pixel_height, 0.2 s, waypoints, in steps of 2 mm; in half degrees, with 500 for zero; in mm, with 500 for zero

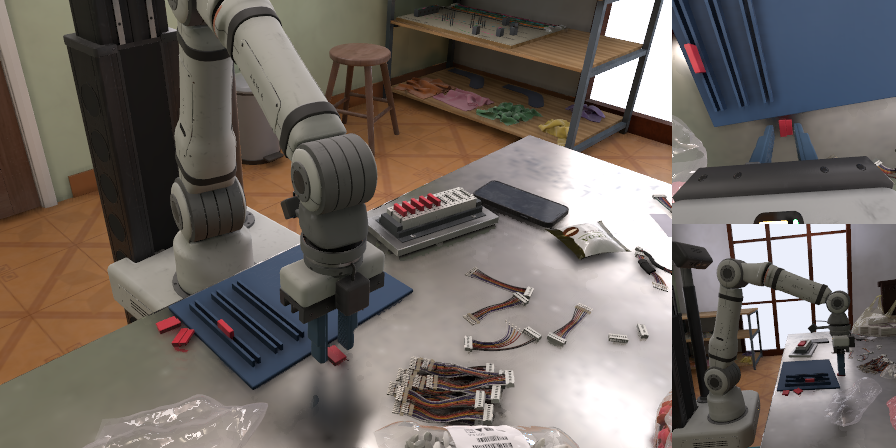R 1 500 539, 0 100 -1, 80 0 60, 28. Camera 1271, 1 52 85, 100 -1 0

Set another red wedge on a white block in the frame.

R332344386501500500500
